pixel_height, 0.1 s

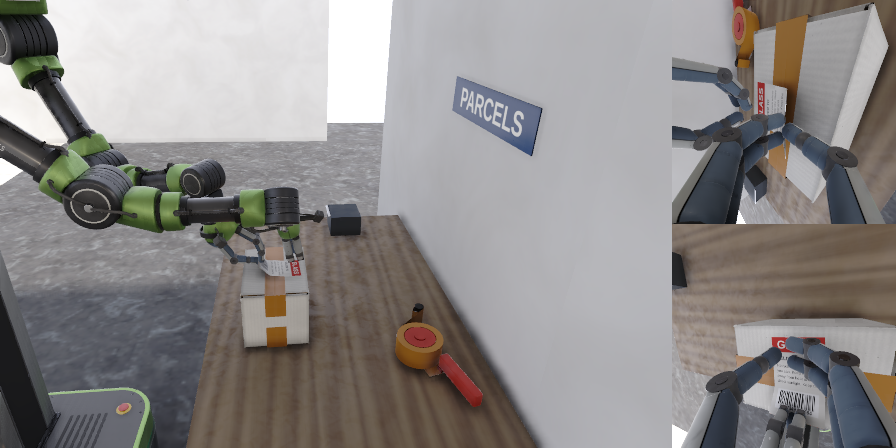R -88 548 982, 11 93 36, 18 34 -92, 4, tips 0 -11 145, 12 10 146, -12 10 146. L -180 559 967, 70 71 10, -70 71 -9, 0, tips 0 6 144, 12 -7 146, -12 -6 146. Base. Camera 744, 1 43 90, 100 -3 0

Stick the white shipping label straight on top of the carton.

R294256180500500500501t500500500i500500500m500501500 L256258182500500500500t500493496i500506497m500508496 B500500500
